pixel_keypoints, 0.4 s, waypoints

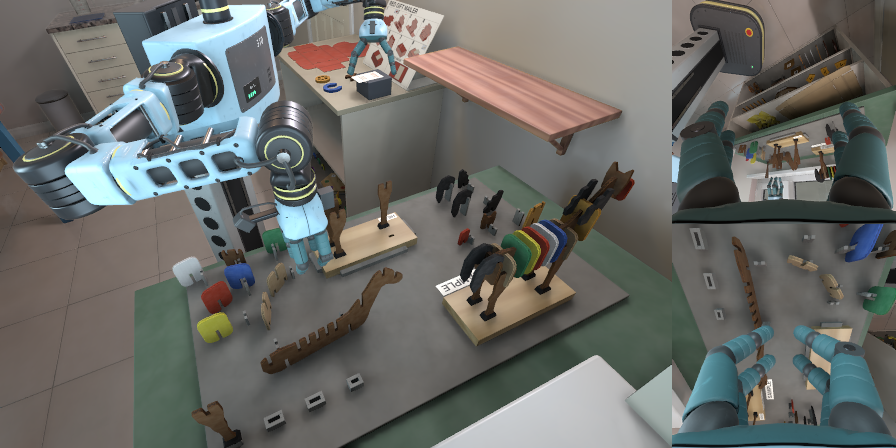R -47 52 570, 6 71 70, -40 -63 67, 20, tips 19 -18 131, 19 18 131, -19 18 131, -19 -18 131. L 111 -472 1057, 0 95 32, 99 6 -16, 112, tips 19 66 131, 19 -66 131, -19 -66 131, -19 66 131. Base. Camera 1419, -7 -73 -68

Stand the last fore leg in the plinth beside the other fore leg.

R387607277416704299409662318t500500500i500500500m500500500r500500500 L536203500 B500500500
